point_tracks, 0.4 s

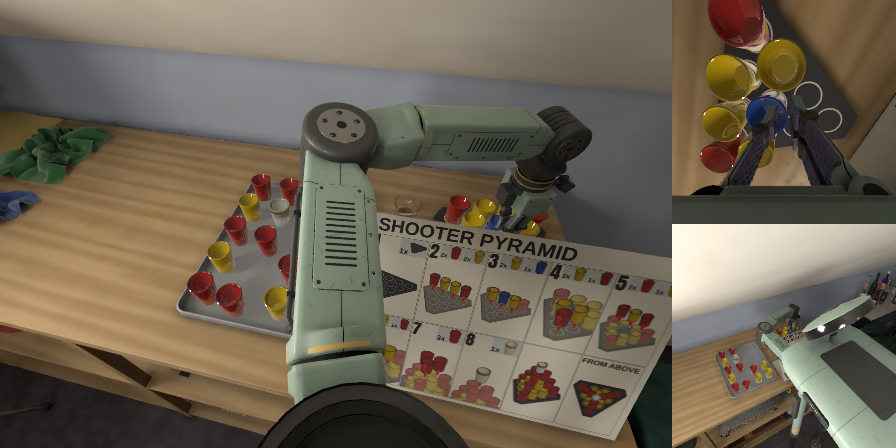R 370 13 685, 9 62 78, 10 77 -63, 15. Base. Head 12 48. Camera 585, 0 -67 -74
0: (524.7, 190.2, 0.592)
1: (500.2, 222.7, 0.696)
2: (507.2, 235.1, 0.674)
base: (0.000, 0.000, 0.000)
head: (0.210, 0.836)

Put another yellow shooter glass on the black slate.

0: (528.7, 182.6, 0.577)
1: (503.1, 217.0, 0.681)
2: (510.3, 229.5, 0.659)
